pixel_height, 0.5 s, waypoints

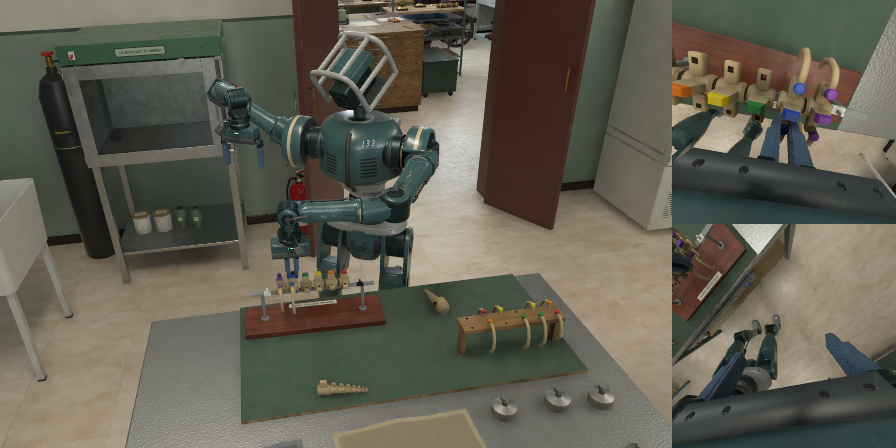R -316 664 1608, 0 100 0, -93 0 36, 110. L -161 912 1334, -2 100 3, -99 -1 -13, 11. Base. Camera 1079, -2 49 87, 100 3 0

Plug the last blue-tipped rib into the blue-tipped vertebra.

R244162415 L292273166500500500517
